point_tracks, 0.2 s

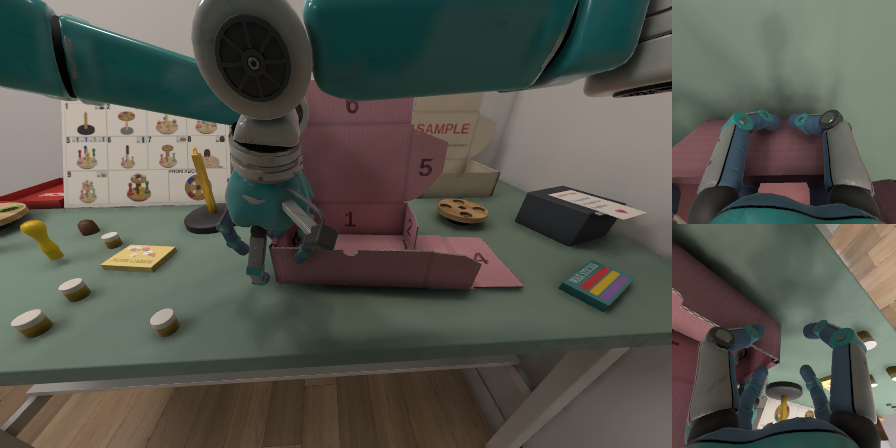R -85 37 297, -16 72 68, -98 -16 -6, 59, tips 0 -36 123, 36 0 123, 0 36 123, -37 0 122. L -83 27 423, 0 87 49, -63 -38 67, 16, tips 0 16 120, 14 0 119, 0 -13 117, -13 0 117. Base. Head -3 30. Camera 1107, 0 -87 -50
0: (266.5, 171.8, 0.216)
1: (300.5, 255.5, 0.299)
2: (240.5, 246.2, 0.295)
3: (0.000, -0.036, 0.123)
4: (0.036, 0.000, 0.123)
5: (0.000, 0.036, 0.123)
6: (-0.037, 0.000, 0.122)
10: (284.1, 174.9, 0.364)
11: (286.5, 233.2, 0.435)
12: (296.0, 241.2, 0.411)
13: (0.000, 0.016, 0.120)
14: (0.014, 0.000, 0.119)
15: (0.000, -0.013, 0.117)
16: (-0.013, 0.000, 0.117)
base: (0.000, 0.000, 0.000)
head: (-0.054, 0.524)

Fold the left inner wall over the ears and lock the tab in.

0: (269.0, 181.4, 0.224)
1: (301.8, 262.6, 0.305)
2: (242.8, 253.9, 0.300)
4: (0.037, 0.000, 0.123)
5: (0.000, 0.037, 0.123)
6: (-0.037, 0.000, 0.126)
10: (285.4, 176.2, 0.365)
11: (288.1, 234.5, 0.435)
12: (297.0, 242.0, 0.412)
13: (0.000, 0.014, 0.119)
14: (0.011, -0.002, 0.119)
15: (-0.003, -0.012, 0.117)
16: (-0.010, -0.002, 0.116)
